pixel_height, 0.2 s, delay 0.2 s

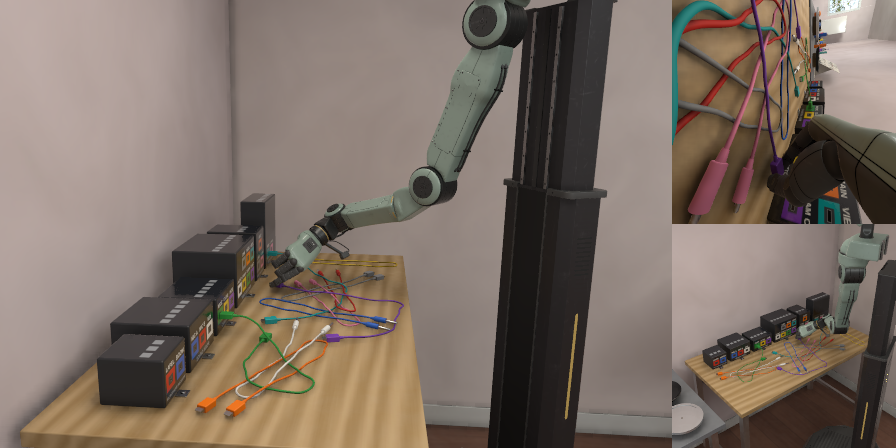R -164 496 1574, -74 66 12, -16 0 -99, 4, tips 27 40 148, 21 73 150, 8 54 76, -13 52 67. Base. Camera 525, 0 20 98, 100 -1 0

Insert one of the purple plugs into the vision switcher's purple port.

R276284018501507506496t498514496i502486495m500500500r500500500
